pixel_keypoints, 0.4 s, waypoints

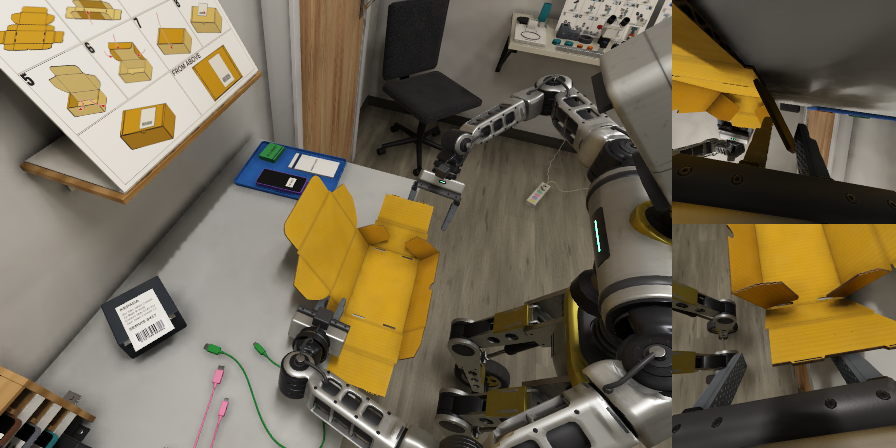R 236 -13 963, -32 91 25, -94 -35 6, 95. L -5 171 809, 30 -43 85, -92 -35 14, 28. Base. Camera 770, 5 -66 -75

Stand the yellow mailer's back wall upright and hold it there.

R605427500608502500567480501 L476668502486606502506618500 B500500500
